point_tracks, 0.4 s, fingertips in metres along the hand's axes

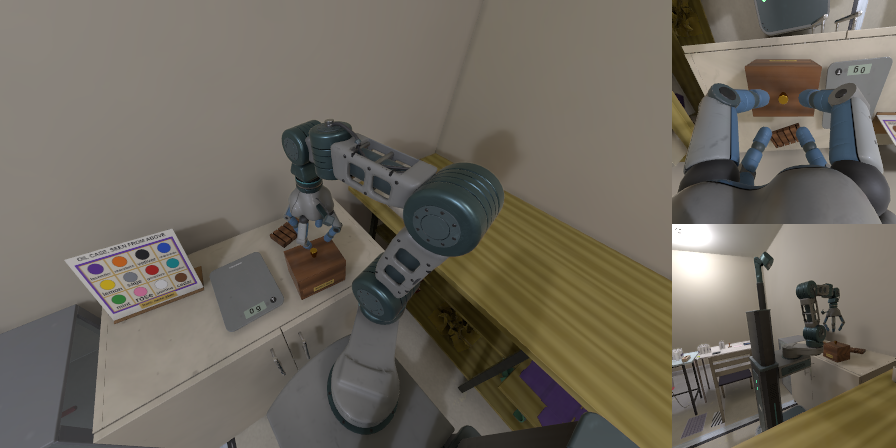R -61 24 643, -1 69 72, -95 -23 20, 59, tips 0 -39 158, 39 0 157, 0 39 157, -39 0 157. Base. Camera 710, 0 -70 -71
0: (309.7, 198.0, 0.557)
1: (326.3, 235.3, 0.636)
2: (299.1, 228.4, 0.651)
3 thumb: (0.000, -0.039, 0.158)
4 index: (0.039, 0.000, 0.157)
5 middle: (0.000, 0.039, 0.157)
6 ring: (-0.039, 0.000, 0.157)
base: (0.000, 0.000, 0.000)

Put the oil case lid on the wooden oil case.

0: (309.9, 197.5, 0.553)
1: (326.7, 235.1, 0.632)
2: (299.2, 228.3, 0.648)
4 index: (0.039, 0.000, 0.158)
